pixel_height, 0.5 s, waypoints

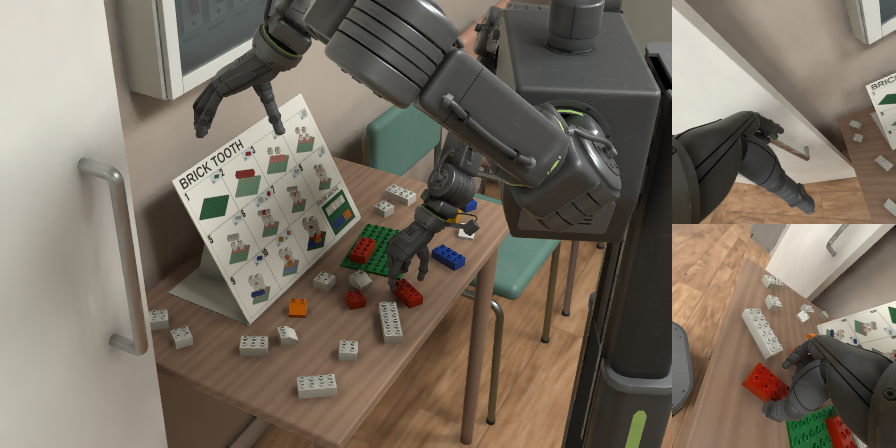R 138 1019 1355, 0 100 0, -87 0 -50, 33, tips 12 8 104, 13 70 105, 6 36 62, -8 34 55, -18 33 50. L -123 540 1057, 0 100 0, 100 0 -10, 81, tips 13 10 103, 18 -89 104, 3 -90 105, -11 -90 102, -24 -88 86. Base. Camera 1058, 0 55 84, 100 0 0

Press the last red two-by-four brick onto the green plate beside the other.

R406288019500500500487t500509500i500492500m500500500r500500500l500500499 L241125518 B500500500
